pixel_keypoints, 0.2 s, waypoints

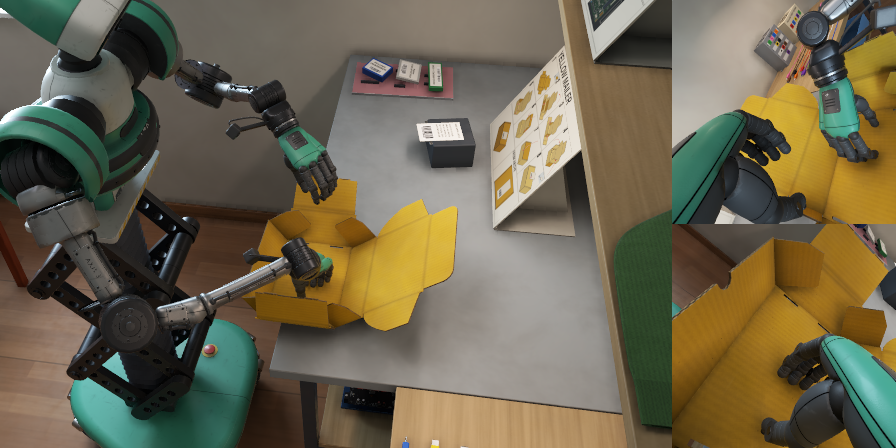R -66 147 1547, 0 77 64, 16 -63 76, 47, tips 15 16 124, 21 78 125, 4 77 125, -12 78 122, -28 80 109. L -53 -68 1521, 27 78 56, -50 -38 77, 45, tips 15 -17 124, 21 -77 125, 4 -77 125, -12 -78 122, -28 -80 109. Base. Camera 2000, -1 -72 -70

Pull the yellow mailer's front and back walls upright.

R467545504465621503471593501t500500500i500494501m500500500r500500500l500500500 L460383498467443501485461500t500501500i500500500m500500500r500499500l500500500 B500500500
